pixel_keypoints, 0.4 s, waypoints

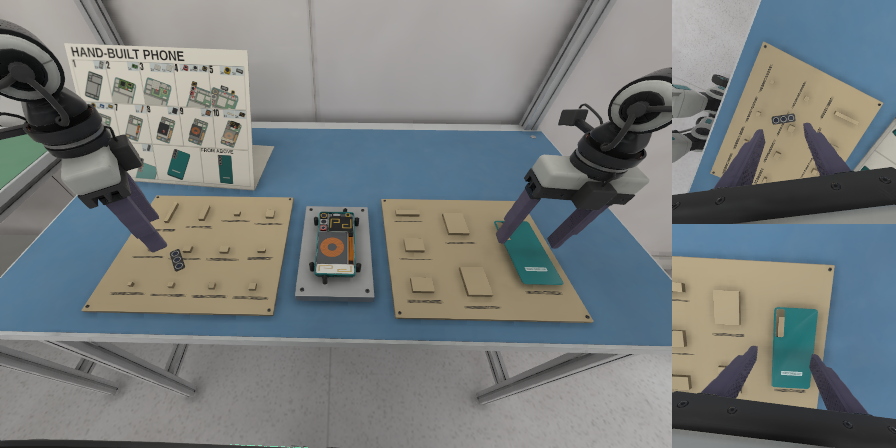R 363 25 508, -1 65 76, 99 9 -7, 85. L -314 8 461, 0 65 76, -54 -64 55, 63. Base. Head 2 50. Camera 454, 0 -65 -76

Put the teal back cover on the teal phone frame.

R740453520669521510725523521 L271423501313483501321530501 B500500500
